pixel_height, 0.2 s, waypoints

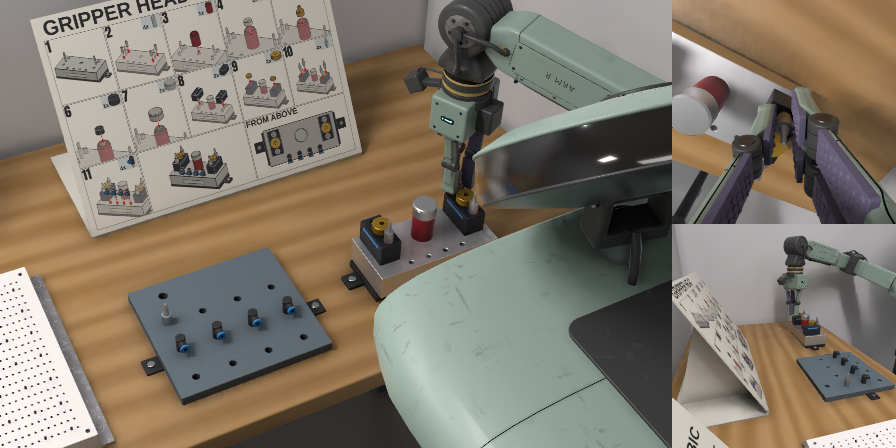R 184 966 1133, 0 100 0, 58 0 82, 11. Base. Camera 1070, 2 68 73, 100 -3 0

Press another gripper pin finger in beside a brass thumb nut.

R454177102500500500489 B500500500
